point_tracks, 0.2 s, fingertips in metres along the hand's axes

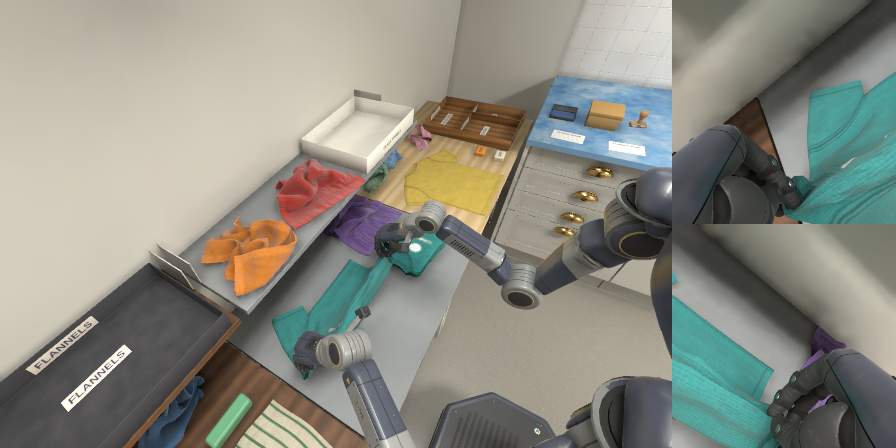R 161 98 1050, 8 70 71, -84 -34 43, 0, tips 17 49 120, 23 59 126, 5 55 124, -12 50 122, -28 52 109. L -45 338 837, 8 70 71, 84 34 -43, 0, tips 13 -66 113, 20 -45 122, 4 -49 122, -13 -49 122, -28 -51 109. Base. Camera 978, -8 -70 -71
0: (386.8, 227.7, 0.965)
1: (388.6, 254.9, 1.046)
2: (382.9, 252.5, 1.054)
3 thumb: (0.017, 0.049, 0.120)
4 index: (0.023, 0.059, 0.126)
5 middle: (0.005, 0.055, 0.124)
6 ring: (-0.012, 0.050, 0.122)
7 little: (-0.028, 0.052, 0.109)
10: (311.2, 334.7, 0.752)
11: (320.5, 358.6, 0.832)
12: (314.1, 354.6, 0.841)
13 thumb: (0.013, -0.066, 0.113)
14 index: (0.020, -0.045, 0.122)
15 middle: (0.004, -0.049, 0.122)
16 ring: (-0.013, -0.049, 0.122)
17 little: (-0.028, -0.051, 0.109)
base: (0.000, 0.000, 0.000)

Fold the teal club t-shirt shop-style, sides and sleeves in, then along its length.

0: (386.8, 225.0, 0.957)
1: (388.5, 252.7, 1.038)
2: (382.8, 250.3, 1.046)
3 thumb: (0.020, 0.073, 0.106)
4 index: (0.020, 0.037, 0.116)
5 middle: (0.005, 0.045, 0.120)
10: (310.3, 331.9, 0.745)
11: (319.9, 356.3, 0.825)
12: (313.4, 352.3, 0.834)
13 thumb: (0.019, -0.072, 0.108)
14 index: (0.020, -0.036, 0.117)
15 middle: (0.005, -0.044, 0.120)
17 little: (-0.027, -0.051, 0.109)
